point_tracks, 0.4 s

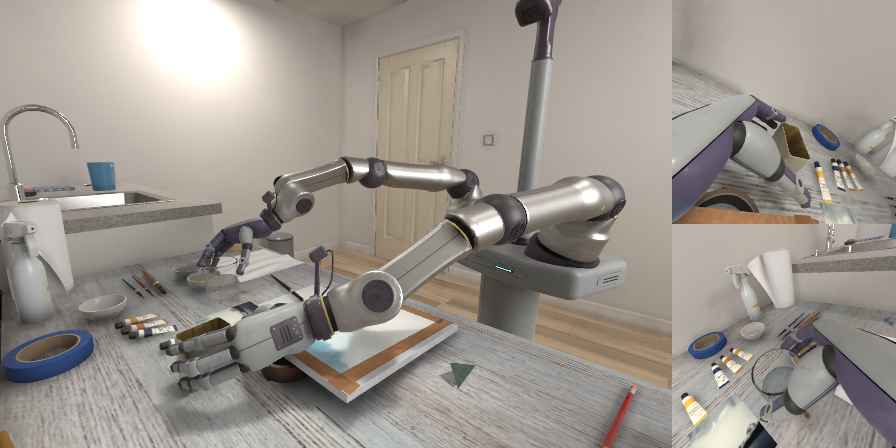R -273 101 776, -26 84 -47, -92 -8 37, 93, tips 17 -4 137, 28 106 139, 5 107 138, -17 108 134. L -182 173 494, -80 28 53, 51 -16 85, 106, tips 17 12 135, 28 -115 137, 5 -116 138, -18 -116 134. Camera 337, -1 -98 -21
0: (241.3, 222.9, 0.832)
1: (240.4, 268.2, 0.755)
2: (202.9, 262.1, 0.797)
3: (0.017, -0.004, 0.137)
4: (0.028, 0.106, 0.139)
5: (0.005, 0.107, 0.138)
6: (-0.017, 0.108, 0.134)
10: (269.9, 327.4, 0.430)
11: (246.3, 319.5, 0.547)
12: (177.8, 357.1, 0.441)
13: (0.017, 0.012, 0.135)
14: (0.028, -0.115, 0.137)
15: (0.005, -0.116, 0.138)
16: (-0.018, -0.116, 0.134)

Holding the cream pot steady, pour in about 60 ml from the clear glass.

0: (240.9, 223.3, 0.832)
1: (238.3, 268.4, 0.756)
2: (204.0, 262.7, 0.795)
3: (0.017, 0.001, 0.137)
4: (0.028, 0.102, 0.138)
5: (0.005, 0.102, 0.138)
6: (-0.017, 0.103, 0.134)
10: (270.7, 327.5, 0.434)
11: (247.1, 319.6, 0.551)
12: (179.4, 356.9, 0.445)
13: (0.017, 0.013, 0.135)
16: (-0.017, -0.116, 0.134)
